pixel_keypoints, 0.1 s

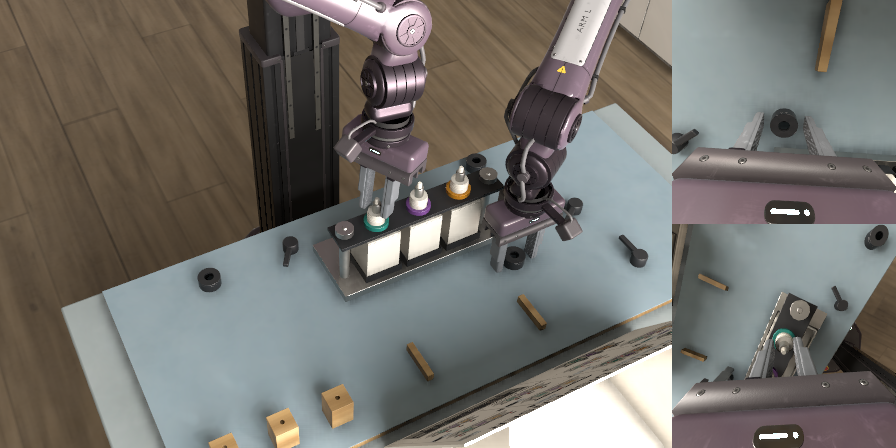R 58 -29 1263, -7 75 66, -83 -41 37, 25. L 275 49 1373, 1 67 74, -89 34 -30, 52. Base. Camera 1933, -1 -67 -74

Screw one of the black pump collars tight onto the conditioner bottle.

R548366500 L688467500663553503688538497 B500500500
